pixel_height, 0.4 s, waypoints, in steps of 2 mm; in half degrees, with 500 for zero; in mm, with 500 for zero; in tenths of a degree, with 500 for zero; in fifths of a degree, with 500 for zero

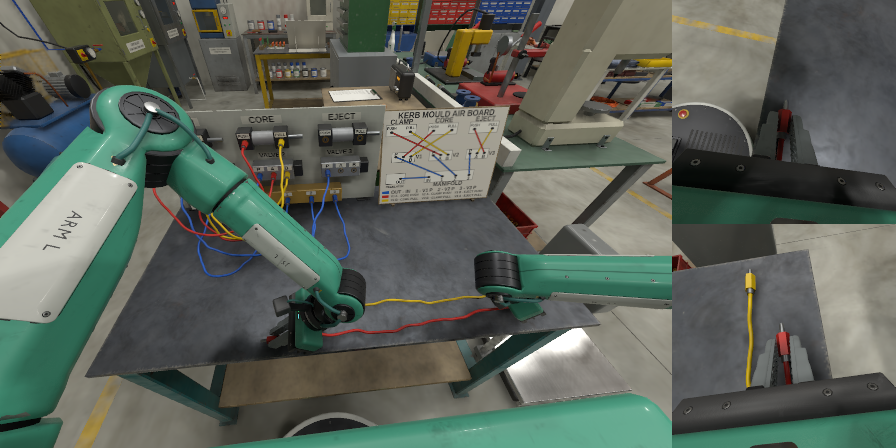R 445 533 277, 70 71 9, 14 -1 -99, 15. L -129 535 201, -70 71 -8, -12 0 99, 15. Base. Head -6 44. Camera 1364, 0 70 72, 100 0 0

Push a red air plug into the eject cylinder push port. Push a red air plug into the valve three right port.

R500251459501460499485 L267297464500544500485 B500500500
